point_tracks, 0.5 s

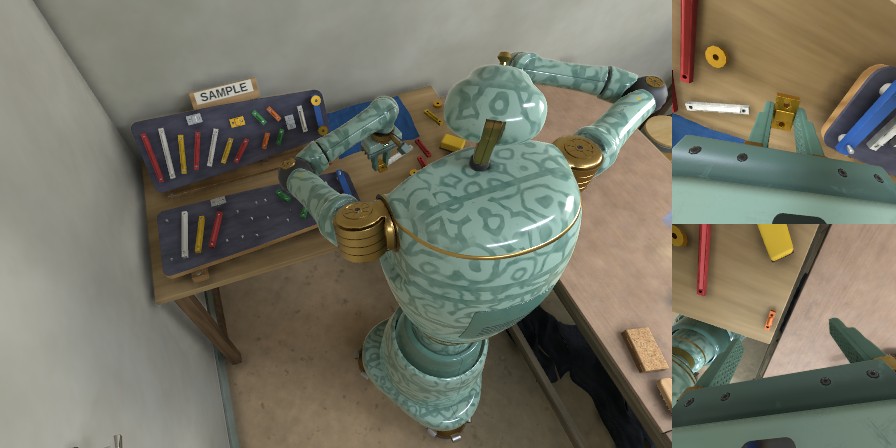R 482 -285 1284, 4 54 84, 60 -69 41, 110. L 135 -184 1327, 5 54 84, -88 43 -22, 27. Base. Camera 1120, -5 -54 -84
0: (510.0, 94.6, 1.183)
1: (487.8, 139.9, 1.257)
2: (507.4, 113.7, 1.310)
10: (380.7, 134.9, 1.227)
11: (372.7, 165.9, 1.322)
12: (385.6, 159.8, 1.333)
base: (0.000, 0.000, 0.000)

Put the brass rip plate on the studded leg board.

0: (510.0, 94.6, 1.182)
1: (487.8, 139.9, 1.257)
2: (507.4, 113.7, 1.310)
10: (354.3, 135.5, 1.200)
11: (352.4, 165.9, 1.297)
12: (356.9, 162.1, 1.304)
